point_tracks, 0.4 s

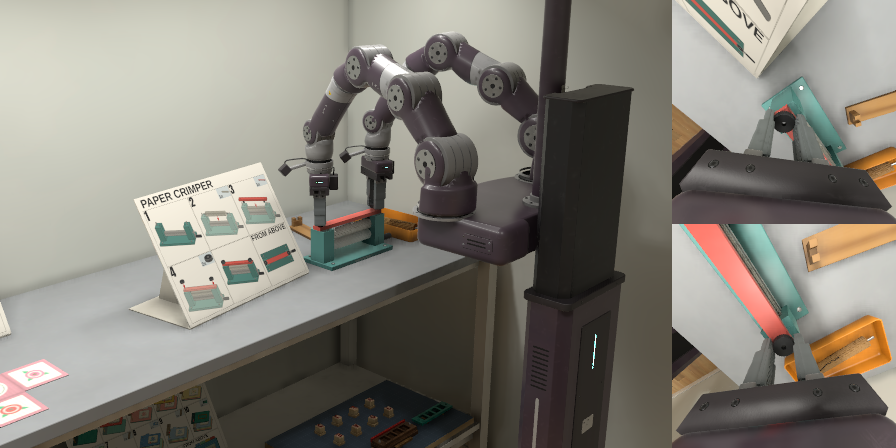R 107 -57 2372, -1 95 30, -41 -28 87, 29. L -40 -13 2228, 1 96 30, 0 -30 96, 29. Base. Camera 777, 0 -95 -30
0: (375.8, 158.1, 2.336)
1: (378.9, 204.0, 2.351)
2: (370.7, 199.4, 2.393)
10: (318.5, 171.5, 2.192)
11: (319.3, 215.0, 2.251)
12: (319.0, 220.5, 2.204)
base: (0.000, 0.000, 0.000)

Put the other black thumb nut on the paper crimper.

0: (375.5, 157.8, 2.335)
1: (380.6, 204.3, 2.343)
2: (368.6, 198.6, 2.397)
10: (318.2, 171.6, 2.191)
11: (318.3, 214.4, 2.255)
12: (319.4, 221.2, 2.199)
